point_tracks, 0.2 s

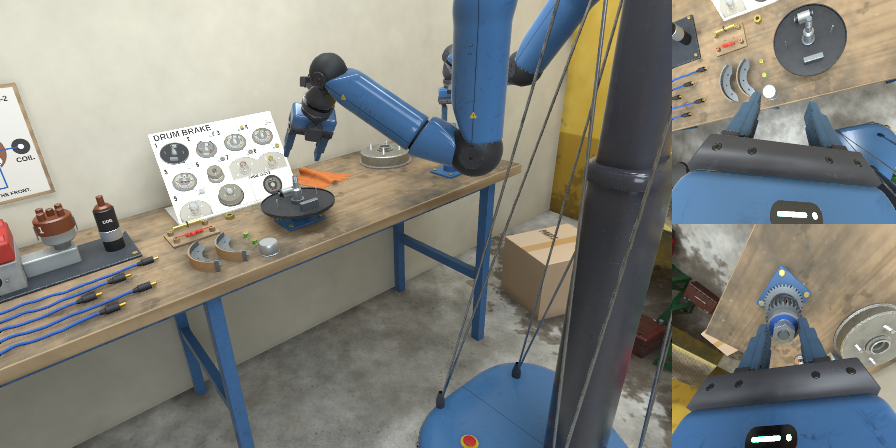R 404 -349 1574, 8 90 43, -99 2 13, 40. L -79 -170 1058, -29 57 77, 95 9 29, 62. Base. Camera 569, -8 -90 -43
0: (452.1, 87.3, 1.523)
1: (459.8, 122.3, 1.570)
2: (442.1, 123.2, 1.578)
10: (314.2, 111.8, 0.965)
11: (318.2, 152.9, 1.070)
12: (284.1, 148.3, 1.046)
base: (0.000, 0.000, 0.000)

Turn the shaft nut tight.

0: (452.2, 87.4, 1.523)
1: (458.4, 121.6, 1.582)
2: (443.5, 124.1, 1.566)
10: (314.2, 111.8, 0.965)
11: (318.2, 152.9, 1.070)
12: (284.0, 148.3, 1.046)
